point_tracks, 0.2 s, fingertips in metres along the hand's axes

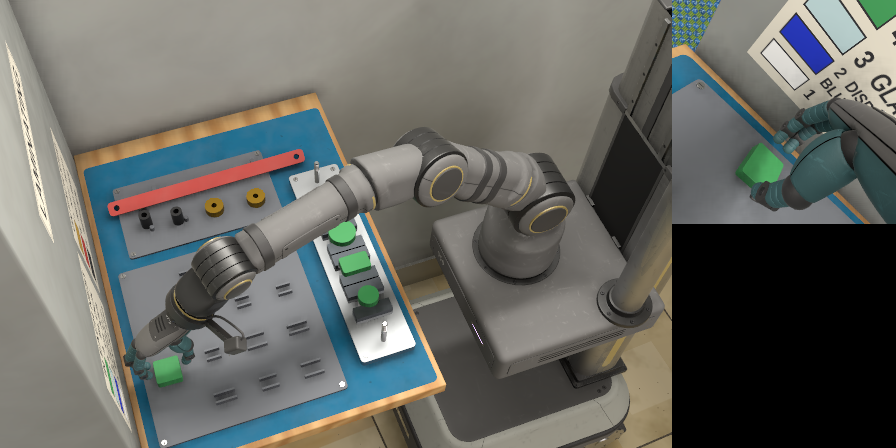R -236 194 1218, 0 55 84, -95 25 -17, 42, tips 13 12 105, 20 66 105, 5 66 105. Base. Camera 1980, 0 -55 -83
0: (149.8, 323.7, 1.118)
1: (186.8, 356.8, 1.223)
2: (143.0, 369.1, 1.213)
3 thumb: (0.013, 0.012, 0.105)
4 index: (0.020, 0.066, 0.105)
5 middle: (0.005, 0.066, 0.105)
base: (0.000, 0.000, 0.000)

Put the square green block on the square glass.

0: (149.8, 325.4, 1.123)
1: (186.8, 358.1, 1.228)
2: (143.1, 370.4, 1.218)
5 middle: (0.005, 0.067, 0.105)
